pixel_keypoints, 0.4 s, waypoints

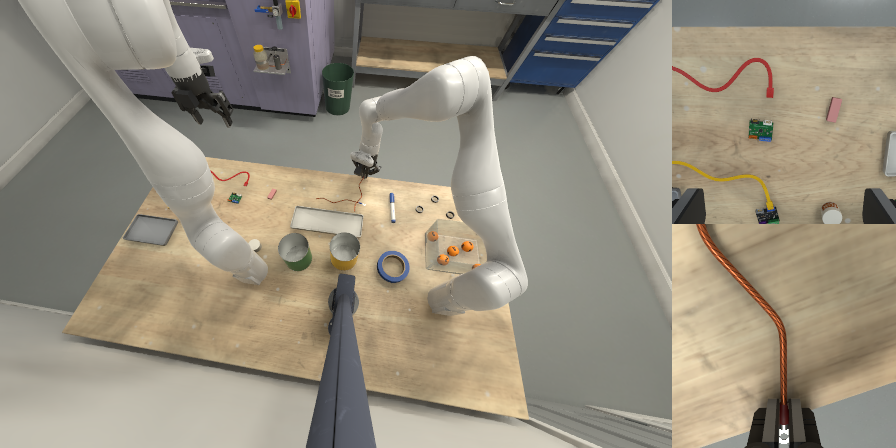R 126 -220 978, 0 44 90, -87 -45 22, 5. L -368 -310 675, 0 44 90, 99 14 -7, 85. Camera 1605, 0 -44 -90

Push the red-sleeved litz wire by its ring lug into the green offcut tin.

R535358335529394361527393356
